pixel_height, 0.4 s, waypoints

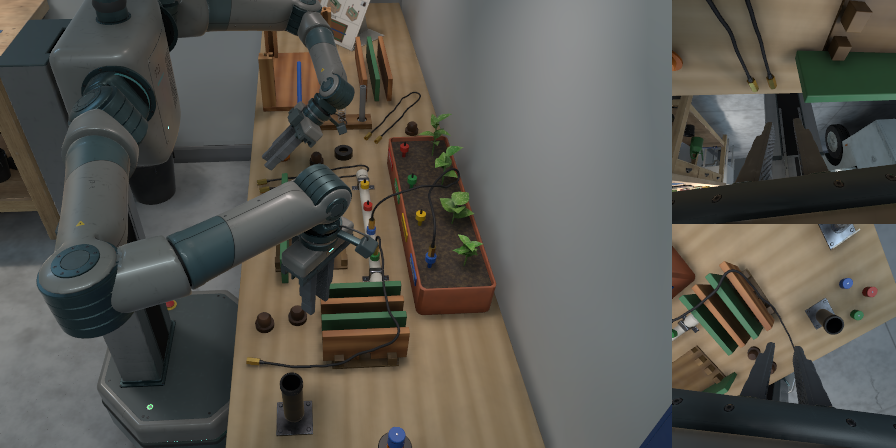R -37 811 674, -6 100 6, -62 1 -78, 28. L -179 940 1260, -70 69 -19, 26 0 -96, 28. Base. Camera 1055, 0 68 73, 100 0 0

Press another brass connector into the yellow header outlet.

R305333222512502516500 L265174059498498507500 B500500500
